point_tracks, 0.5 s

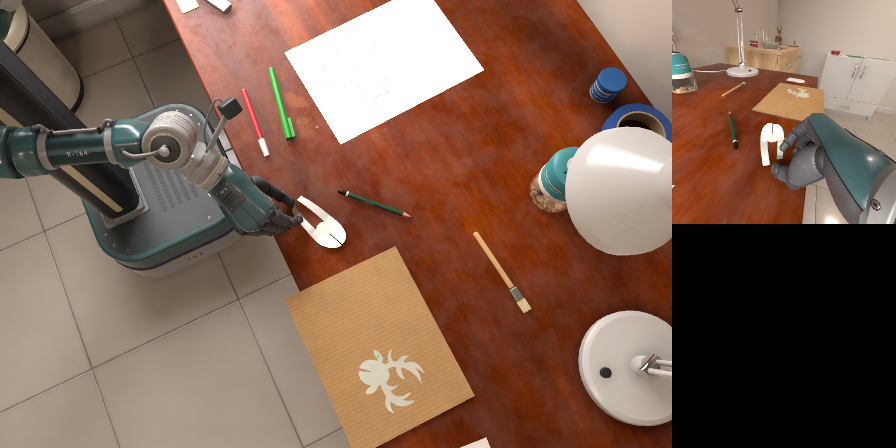R -72 -23 928, 59 13 79, 42 79 -44, 10, tips 16 29 124, 16 65 125, 6 44 74, -10 40 66, -21 39 60. Camera 1650, -1 -29 -96
0: (237.5, 196.9, 0.833)
1: (287.4, 202.0, 0.934)
2: (294.4, 216.4, 0.921)
3: (0.016, 0.029, 0.124)
4: (0.016, 0.065, 0.125)
5: (0.006, 0.044, 0.074)
6: (-0.010, 0.040, 0.066)
7: (-0.021, 0.039, 0.060)

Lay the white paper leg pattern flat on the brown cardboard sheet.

0: (238.0, 197.4, 0.833)
1: (288.9, 204.6, 0.933)
2: (293.7, 214.6, 0.924)
3: (0.015, 0.036, 0.125)
4: (0.016, 0.059, 0.125)
5: (0.006, 0.043, 0.074)
6: (-0.010, 0.040, 0.065)
7: (-0.021, 0.039, 0.059)
